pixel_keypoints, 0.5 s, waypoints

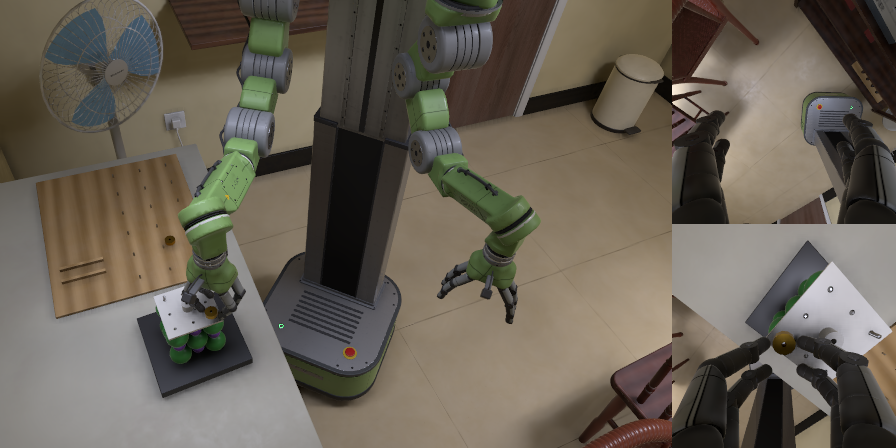R -246 163 1194, -9 67 74, -93 -32 18, 29, tips 18 -22 146, 18 23 147, -18 22 147, -18 -23 147. L 301 161 1249, -8 67 74, -93 -32 19, 126, tips 18 74 147, 18 -74 147, -18 -74 147, -18 74 147. Base. Camera 1993, 8 -67 -74

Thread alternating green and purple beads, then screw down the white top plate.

R371564501383618506370618497t500506500i500495500m500494500r500506500 L655559500606593500673629500 B500499500
